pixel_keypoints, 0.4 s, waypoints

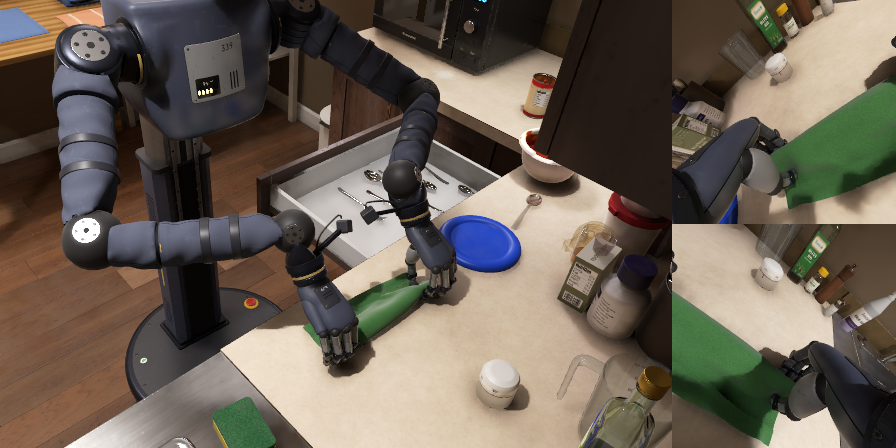R -2 210 1033, -6 77 63, 66 50 -55, 27, tips 15 25 124, 21 67 125, 4 66 125, -13 66 122, -28 73 110. L 168 126 1155, -7 78 63, -66 -51 55, 22, tips 15 -27 125, 21 -61 126, 4 -66 125, -12 -67 121, -28 -65 109. Base. Camera 1741, 7 -77 -63

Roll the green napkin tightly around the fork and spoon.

R502605500491667497505686503t500507500i500494500m500492500r500492500l500492500 L594525500579589496589599504t499492500i500512499m500508500r500506500l500508500
